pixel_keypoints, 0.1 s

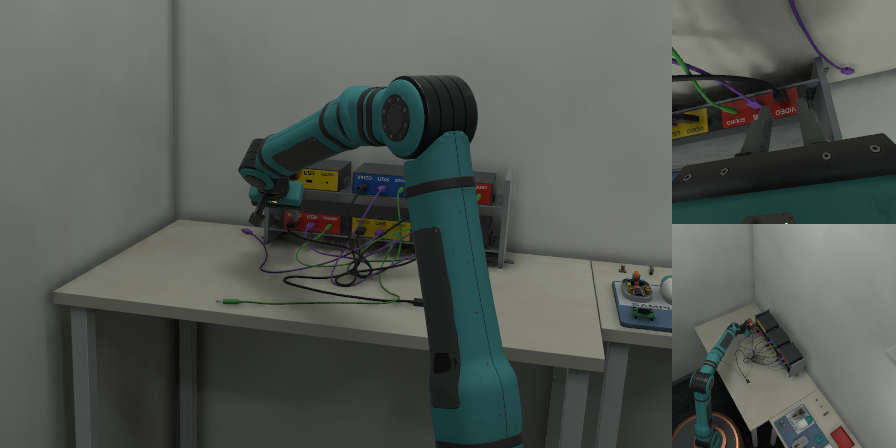R -110 -21 1957, 15 45 88, -97 -10 22, 32. Camera 565, 4 -97 -25

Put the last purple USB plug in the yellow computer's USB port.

R412429491435473490413471490
